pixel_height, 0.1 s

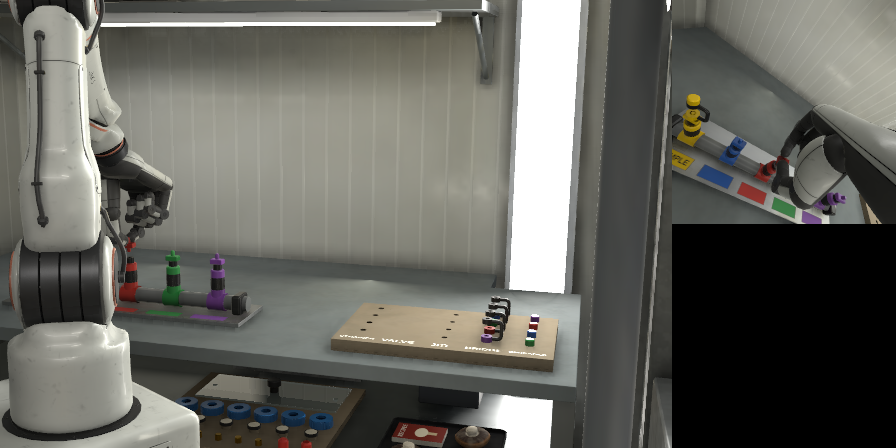R -381 352 1598, 0 100 0, 34 0 94, 1, tips 24 50 155, 26 79 157, 9 64 90, -14 61 80, -31 59 72. Base. Camera 472, 0 19 98, 100 -1 0

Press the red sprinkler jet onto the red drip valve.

R128247115500500500499t502510496i502491495m500500499r500500499l500500501 B500500500
